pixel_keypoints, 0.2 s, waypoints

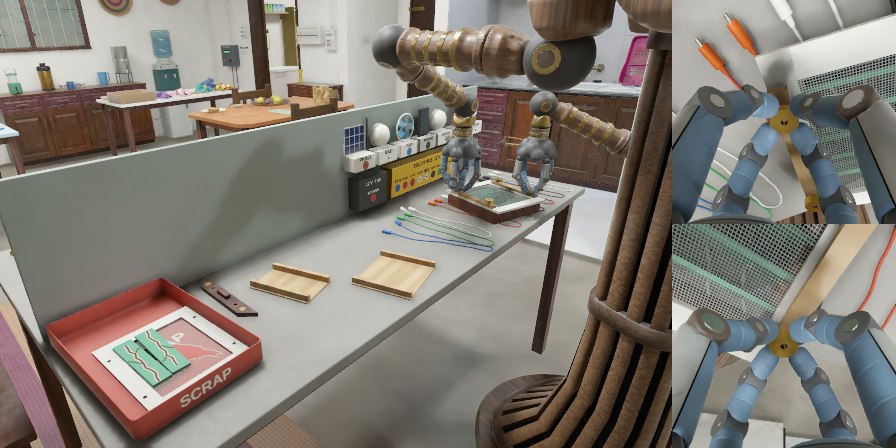R 676 -126 1559, 3 92 39, 98 -11 19, 21, tips 0 -20 178, 20 0 178, 0 20 177, -21 0 178. L 436 -135 1598, 3 92 39, 55 -34 76, 21, tips 0 21 178, 20 0 178, 0 -20 178, -21 0 178. Base. Camera 1397, -3 -92 -39

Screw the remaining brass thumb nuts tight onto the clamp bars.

R697394500689445502697445497t500503499i493501497m500493497r506500497 L624393500623441496619443504t500496498i495500498m502508496r504500498 B500500500
